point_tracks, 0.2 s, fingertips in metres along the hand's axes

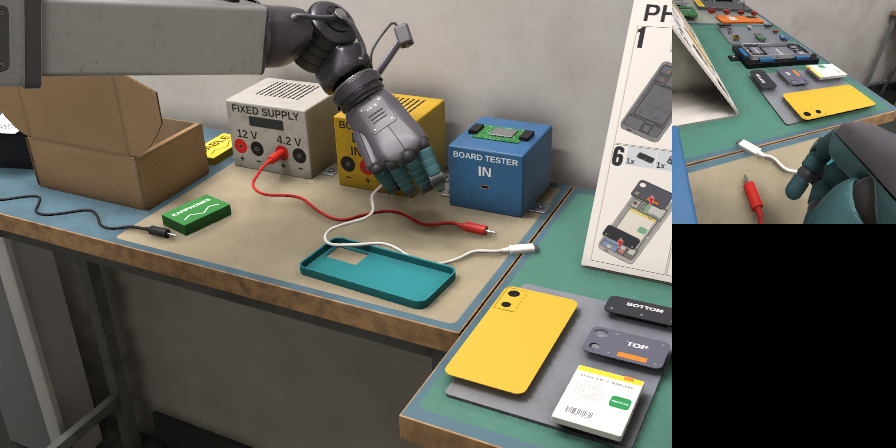R 123 -46 1048, 52 69 50, 22 46 -86, 9, tips 17 28 104, 18 68 106, 6 36 86, -9 31 78, -18 32 70. Base. Camera 505, -8 -88 -46
0: (387.9, 110.8, 0.988)
1: (431.7, 180.4, 1.060)
2: (439.3, 190.1, 1.035)
3 thumb: (0.017, 0.028, 0.104)
4 index: (0.018, 0.068, 0.106)
5 middle: (0.006, 0.036, 0.086)
6 ring: (-0.009, 0.031, 0.078)
7 little: (-0.018, 0.032, 0.070)
base: (0.000, 0.000, 0.000)

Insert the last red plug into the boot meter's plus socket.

0: (399.7, 122.3, 0.985)
1: (447.1, 192.6, 1.051)
2: (451.9, 203.5, 1.026)
4 index: (0.018, 0.068, 0.105)
6 ring: (-0.009, 0.032, 0.078)
